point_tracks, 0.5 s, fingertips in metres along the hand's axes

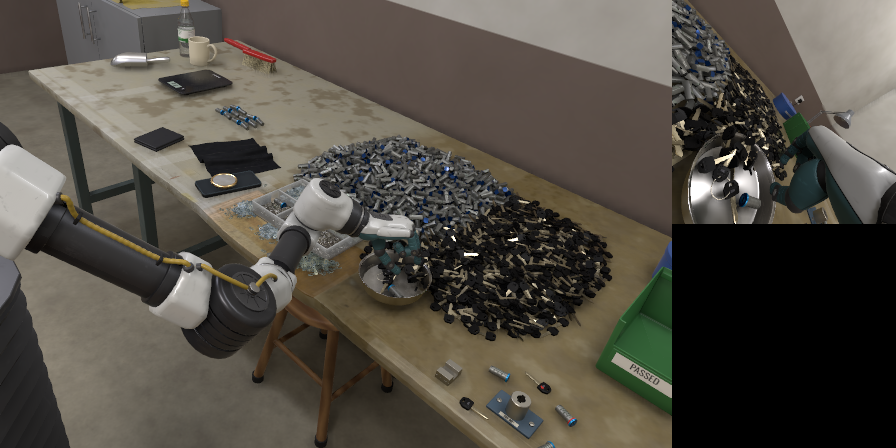R 137 77 1021, 38 84 39, 90 -43 5, 16, tips 15 25 124, 15 70 126, 7 42 71, -10 39 64, -22 41 57. Camera 715, 10 -82 -56
0: (383.9, 210.1, 0.974)
1: (396.8, 266.4, 1.020)
2: (413.3, 258.3, 1.022)
3 thumb: (0.015, 0.025, 0.124)
4 index: (0.015, 0.070, 0.126)
5 middle: (0.007, 0.042, 0.071)
6 ring: (-0.010, 0.039, 0.064)
7 little: (-0.022, 0.041, 0.057)

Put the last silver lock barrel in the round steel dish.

0: (360.5, 195.8, 1.001)
1: (375.4, 247.9, 1.056)
2: (386.0, 242.1, 1.059)
3 thumb: (0.015, 0.033, 0.124)
4 index: (0.015, 0.060, 0.126)
5 middle: (0.006, 0.044, 0.075)
6 ring: (-0.010, 0.040, 0.066)
7 little: (-0.021, 0.039, 0.060)
